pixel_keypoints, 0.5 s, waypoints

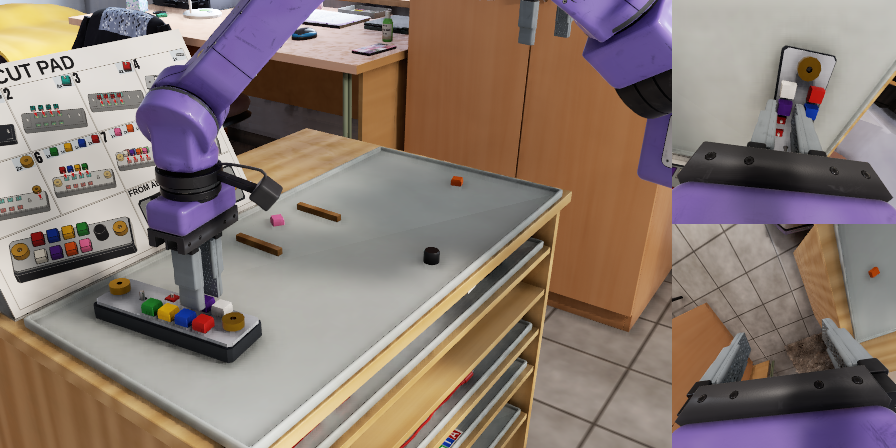R 371 -338 1259, 1 90 43, -77 28 -57, 94. L -153 76 805, 0 90 43, -47 38 -80, 22. Base. Camera 469, -1 -90 -43

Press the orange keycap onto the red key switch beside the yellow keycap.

R715123500 L351381469 B500500500
